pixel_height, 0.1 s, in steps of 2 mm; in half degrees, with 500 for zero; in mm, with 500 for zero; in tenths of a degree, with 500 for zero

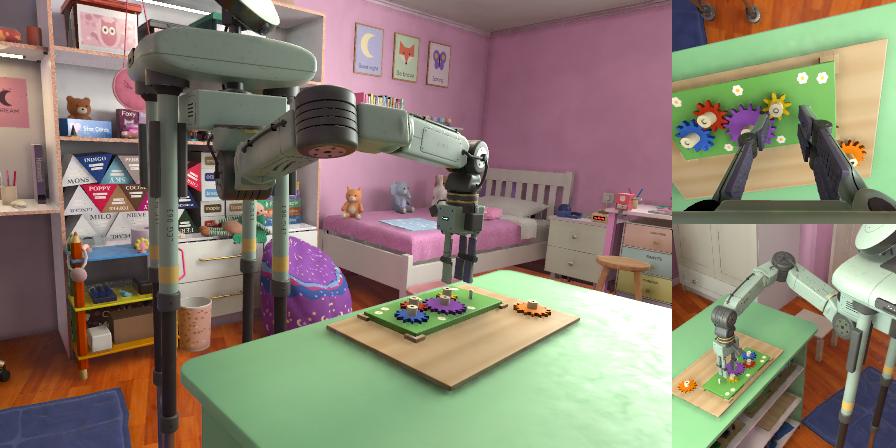R 264 259 936, 0 100 0, 86 1 50, 36. Base. Camera 1100, 1 17 99, 100 -4 0

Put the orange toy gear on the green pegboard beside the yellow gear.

R475270425500502500500 B500500500
